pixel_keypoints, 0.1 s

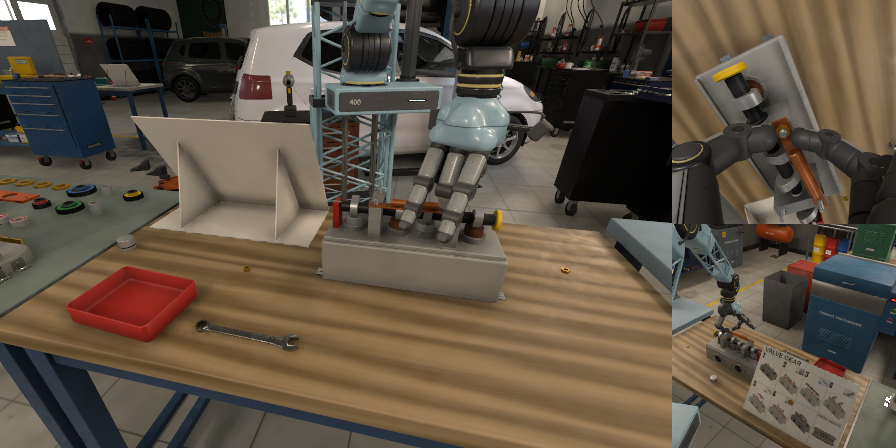R 202 -29 549, 0 89 46, -63 36 -69, 13, tips 0 -19 158, 30 124 157, 0 17 160, -30 119 162. Base. Camera 394, 0 -88 -47

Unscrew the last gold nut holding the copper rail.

R631366501627470496611476509t500500500i500500500m500500500r500503497 B500500500
